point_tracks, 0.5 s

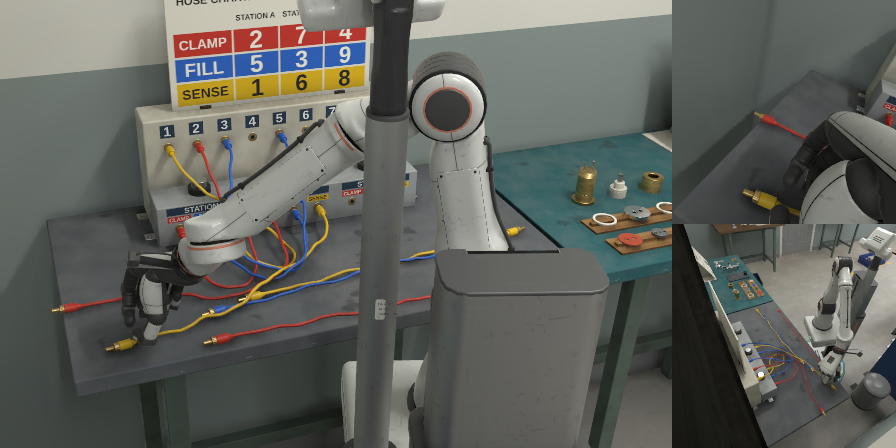R -346 188 1493, -33 89 32, -47 -44 76, 11, tips 24 44 154, 25 89 156, 9 62 106, -14 57 93, -30 55 85. Base. Camera 926, 2 -87 -49
0: (150.8, 271.3, 1.454)
1: (135.4, 337.4, 1.481)
2: (130.1, 327.6, 1.504)
3: (0.024, 0.044, 0.154)
4: (0.025, 0.089, 0.156)
5: (0.009, 0.062, 0.106)
6: (-0.014, 0.057, 0.093)
7: (-0.030, 0.055, 0.085)
base: (0.000, 0.000, 0.000)

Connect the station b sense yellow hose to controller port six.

0: (145.1, 285.1, 1.468)
1: (129.6, 349.8, 1.495)
2: (125.1, 342.3, 1.513)
3: (0.025, 0.047, 0.154)
4: (0.026, 0.085, 0.156)
6: (-0.014, 0.057, 0.094)
7: (-0.030, 0.056, 0.085)
